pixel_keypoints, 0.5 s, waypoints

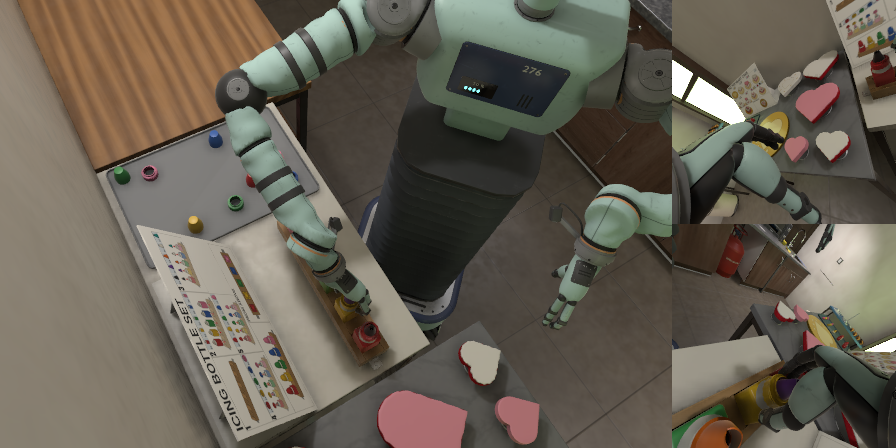R 28 153 1075, -8 44 90, 79 58 -21, 45, tips 13 10 104, 18 68 105, 4 68 105. L 400 136 958, -7 44 90, 31 -85 43, 81, tips 13 10 103, 18 -89 104, 3 -90 105. Base. Camera 1137, 7 -44 -90

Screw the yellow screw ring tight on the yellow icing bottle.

R519579498498617486527601511t500500500i500500500m500500500 L746575500717572500710646500 B500500500
